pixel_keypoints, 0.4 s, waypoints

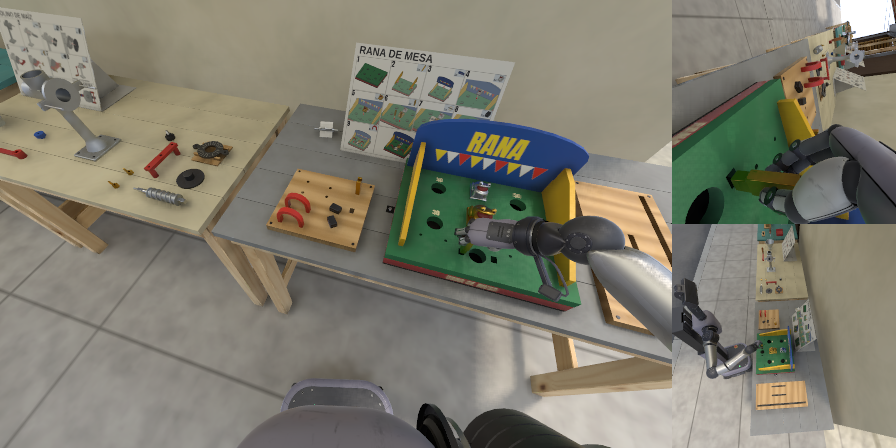R 285 36 561, 13 15 98, -95 -26 17, 7, tips 12 29 104, 20 49 106, 5 50 105, -8 37 47. Base. Camera 528, 0 -58 -82

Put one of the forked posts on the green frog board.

R656518514636528512626524510t502513496i499493497m499494497r500500500 B500500500
